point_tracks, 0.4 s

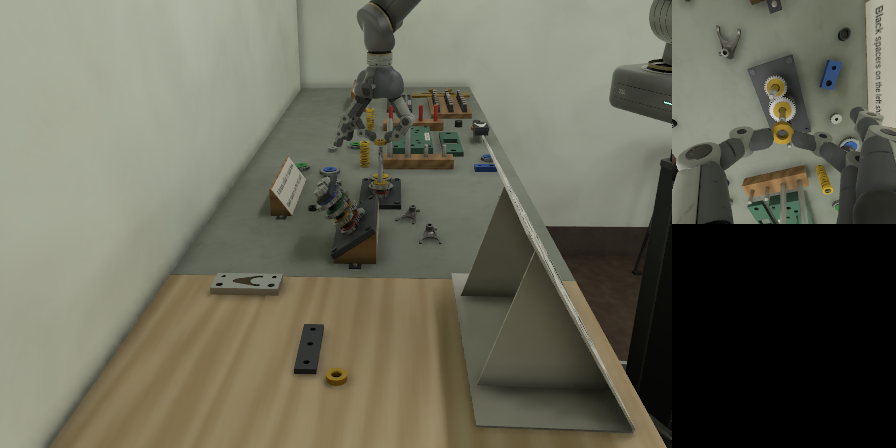R 105 -202 1551, 3 92 38, -91 -14 39, 21, tips 0 -25 159, 30 95 176, 0 19 161, -30 95 176. Base. Camera 552, -3 -92 -38
0: (378.7, 88.3, 1.505)
1: (386.8, 139.2, 1.543)
2: (370.8, 137.8, 1.559)
3: (0.000, -0.025, 0.159)
4: (0.030, 0.095, 0.176)
5: (0.000, 0.019, 0.161)
6: (-0.030, 0.095, 0.176)
base: (0.000, 0.000, 0.000)

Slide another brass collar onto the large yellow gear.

0: (379.1, 104.0, 1.519)
1: (384.2, 153.8, 1.560)
2: (374.1, 152.8, 1.571)
3: (0.000, -0.017, 0.155)
5: (0.000, 0.007, 0.154)
